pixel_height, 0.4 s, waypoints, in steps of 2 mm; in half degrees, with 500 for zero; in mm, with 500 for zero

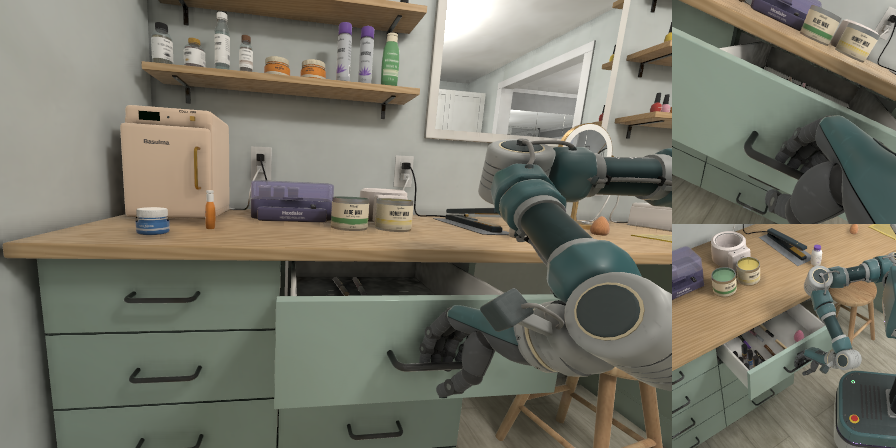R 147 249 357, -34 91 23, -14 -29 95, 27, tips 15 28 124, 22 72 125, 4 69 125, -12 67 122, -28 71 110. Camera 915, 1 16 99, 100 -5 0

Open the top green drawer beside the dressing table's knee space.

R448324370495508493533t500481500i499513499m500521499r499516500l501516500
